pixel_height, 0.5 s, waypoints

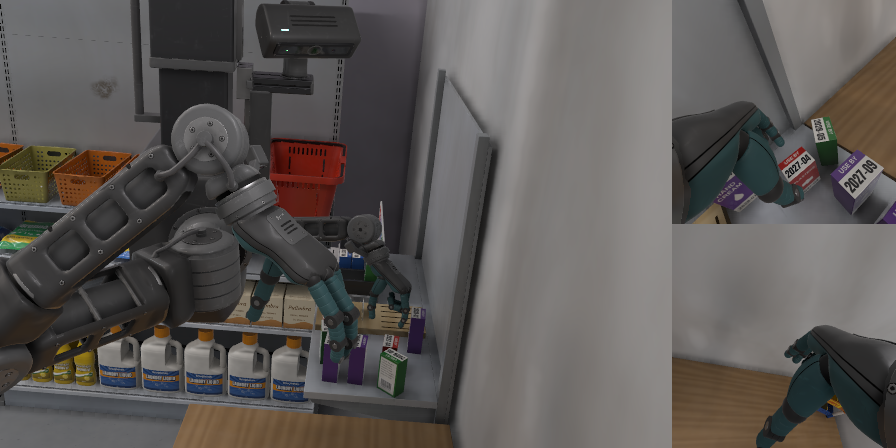R -13 389 642, 1 100 0, 90 -1 -45, 96, tips 15 -12 123, 21 106 124, 4 106 125, -13 107 122. L 179 816 1407, -11 97 -22, -90 0 44, 39, tips 15 -9 125, 15 -84 125, 6 -44 74, -10 -40 66. Base. Camera 953, 3 38 92, 100 -7 0

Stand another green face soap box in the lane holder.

R299325564 L394342122498534501501t500500500i500500500m500500500r500500499 B500500500
